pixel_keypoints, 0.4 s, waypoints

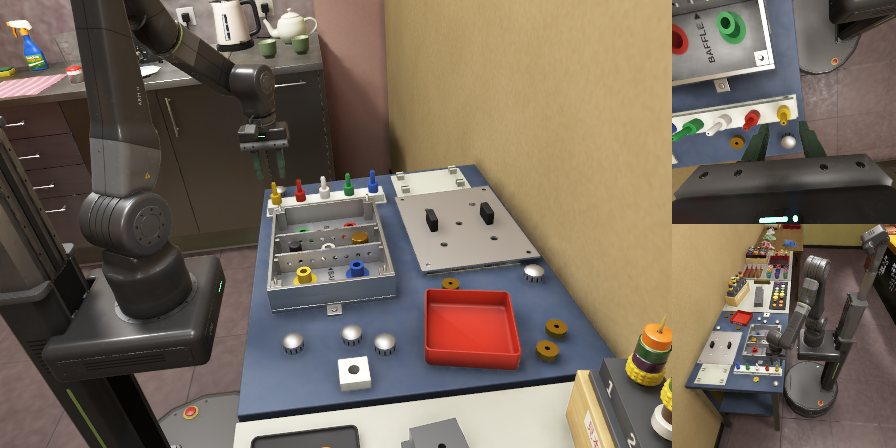R -158 -124 1146, 10 83 54, -100 8 5, 42. Base. Camera 608, -10 -83 -54

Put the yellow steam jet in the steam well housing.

R431390529451453527428457527 B500500500
